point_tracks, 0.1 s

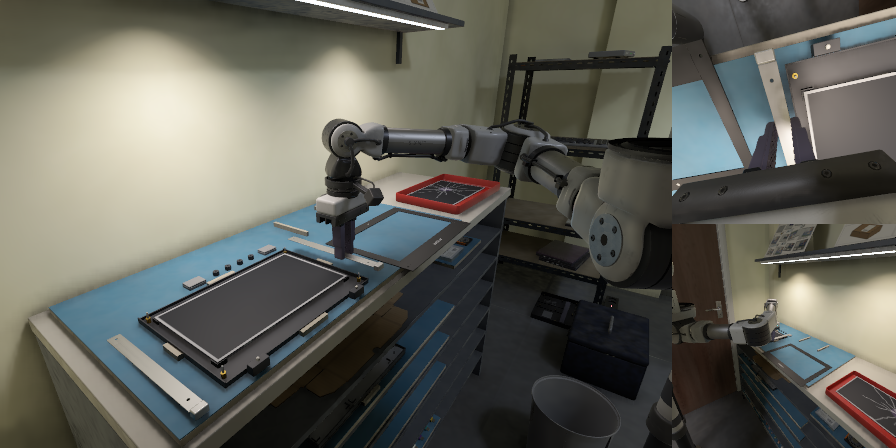R 16 53 752, 2 93 36, -61 30 -73, 19. Base. Camera 376, -2 -93 -36
0: (342.3, 192.4, 0.708)
1: (348.7, 246.0, 0.766)
2: (337.2, 252.8, 0.738)
base: (0.000, 0.000, 0.000)

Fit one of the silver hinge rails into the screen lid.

0: (334.3, 195.4, 0.692)
1: (339.5, 250.3, 0.749)
2: (329.4, 256.1, 0.725)
